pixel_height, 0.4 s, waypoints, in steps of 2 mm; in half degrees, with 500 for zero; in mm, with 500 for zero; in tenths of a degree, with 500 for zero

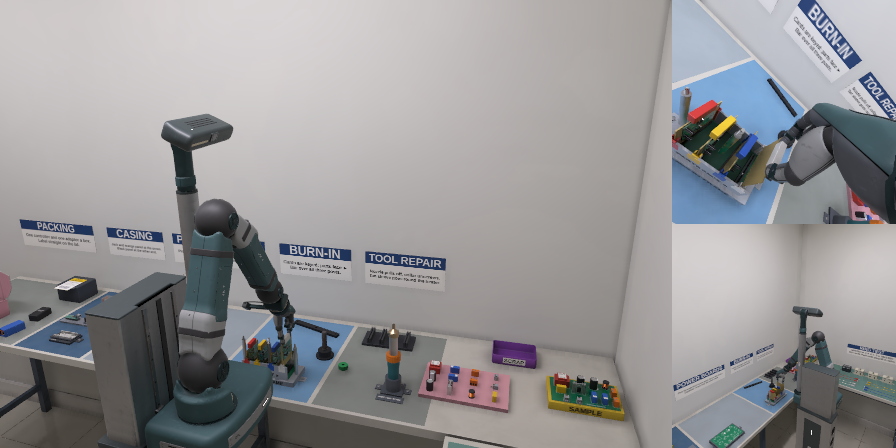R -181 819 1459, 1 100 -2, 33 1 94, 22, tips 14 21 124, 14 70 125, 7 45 62. Base. Camera 969, -1 29 96, 100 3 0

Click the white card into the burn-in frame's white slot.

R285338069500500500485t502519495i503482495m500499501
